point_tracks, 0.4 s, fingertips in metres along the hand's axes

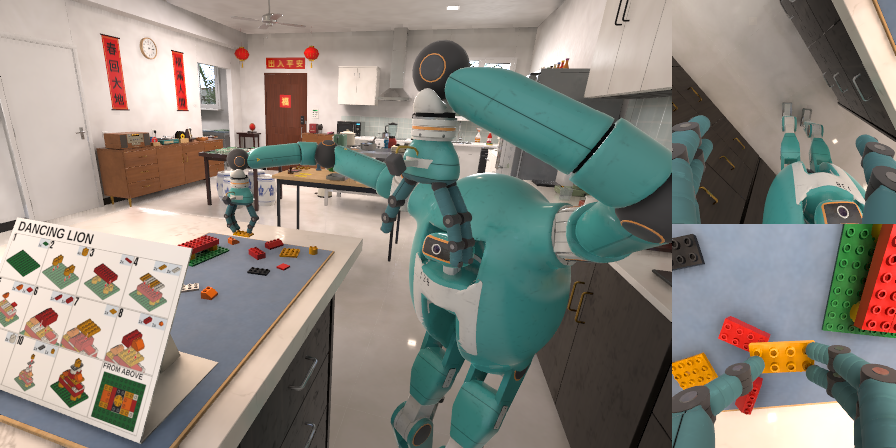R -322 14 1210, -3 95 33, -94 -13 31, 37, tips 0 -26 146, 12 28 147, -12 28 147. L 129 22 533, -4 95 31, -57 -27 77, 126, tips 0 75 145, 12 -74 147, -12 -74 147. Base. Camera 502, 4 -95 -31
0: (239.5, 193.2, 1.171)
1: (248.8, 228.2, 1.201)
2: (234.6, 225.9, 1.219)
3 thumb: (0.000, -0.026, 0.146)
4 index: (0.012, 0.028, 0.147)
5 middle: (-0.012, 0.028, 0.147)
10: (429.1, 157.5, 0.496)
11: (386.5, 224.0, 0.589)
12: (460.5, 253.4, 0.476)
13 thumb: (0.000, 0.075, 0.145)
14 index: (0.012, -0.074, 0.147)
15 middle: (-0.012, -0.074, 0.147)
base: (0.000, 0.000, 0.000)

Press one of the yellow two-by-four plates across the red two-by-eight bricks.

0: (239.6, 193.2, 1.171)
1: (247.0, 227.9, 1.204)
2: (236.5, 226.2, 1.217)
3 thumb: (0.000, -0.007, 0.139)
4 index: (0.012, 0.013, 0.143)
5 middle: (-0.012, 0.013, 0.143)
10: (429.2, 157.4, 0.496)
11: (386.6, 223.9, 0.589)
12: (460.6, 253.3, 0.476)
base: (0.039, 0.002, -0.023)
